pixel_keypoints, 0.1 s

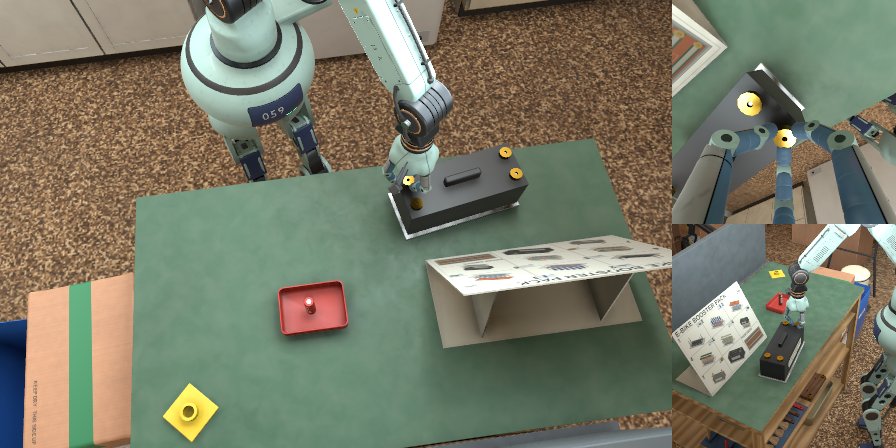R 153 -93 1092, 3 39 92, -55 -76 35, 19, tips 0 -17 146, 16 9 146, -15 9 146. Base. Camera 1097, -3 -39 -92

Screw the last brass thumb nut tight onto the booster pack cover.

R577389502575440504568427499t500510495i486492492m512494494 B500500500
